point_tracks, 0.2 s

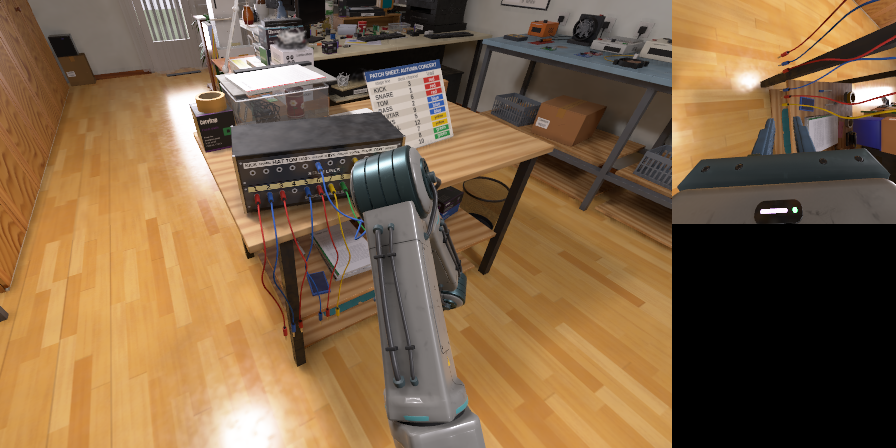R 121 214 873, -53 35 77, -38 -91 15, 26. Base. Head -11 39. Camera 1315, 0 -78 -63
0: (412.8, 295.6, 0.780)
1: (384.0, 311.9, 0.870)
2: (377.1, 295.5, 0.877)
base: (0.000, 0.000, 0.000)
head: (-0.190, 0.680)

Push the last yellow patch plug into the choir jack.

0: (405.4, 313.2, 0.825)
1: (375.8, 326.5, 0.910)
2: (372.5, 309.7, 0.923)
